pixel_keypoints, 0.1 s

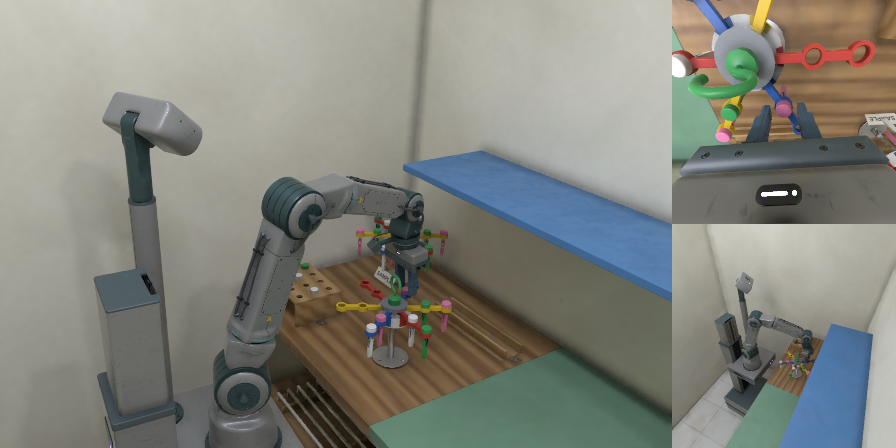R 173 154 1573, 7 89 46, -54 -35 76, 35. Base. Camera 934, 3 -91 -40

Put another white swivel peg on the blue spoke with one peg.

R567518496575589496561575496 B500500500
